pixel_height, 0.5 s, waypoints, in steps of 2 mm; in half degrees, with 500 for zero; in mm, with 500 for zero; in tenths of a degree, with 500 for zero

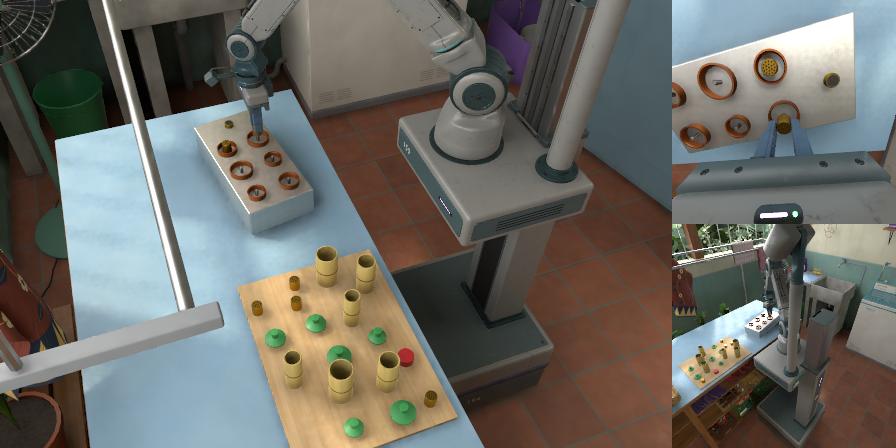R -188 970 1209, 1 100 -1, -34 1 94, 21. Base. Camera 1896, 0 74 67, 100 0 0

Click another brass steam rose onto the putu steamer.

R257132449500500500479 B500500500
